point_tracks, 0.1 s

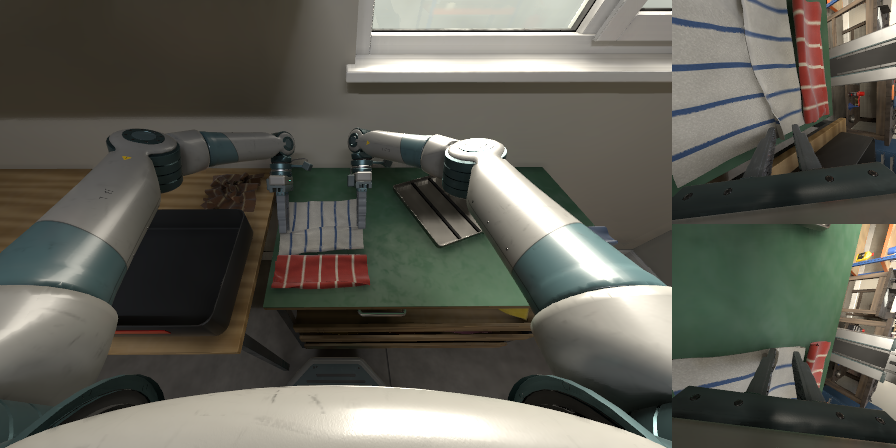R 83 -1 741, 1 98 20, 0 20 -98, 30. L -168 13 730, 1 98 19, 1 19 -98, 30. Base. Head 0 52. Camera 618, 0 -61 -79
0: (360.4, 186.0, 0.717)
1: (359.1, 221.3, 0.766)
2: (360.8, 224.3, 0.716)
10: (281.6, 189.8, 0.707)
11: (281.7, 228.7, 0.705)
12: (285.1, 225.4, 0.755)
base: (0.000, 0.000, 0.000)
head: (0.001, 0.908)

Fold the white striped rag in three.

0: (360.8, 178.1, 0.711)
1: (358.8, 212.1, 0.775)
2: (360.6, 216.6, 0.725)
10: (281.6, 181.3, 0.702)
11: (282.5, 220.4, 0.716)
12: (285.8, 215.5, 0.766)
head: (0.004, 0.907)
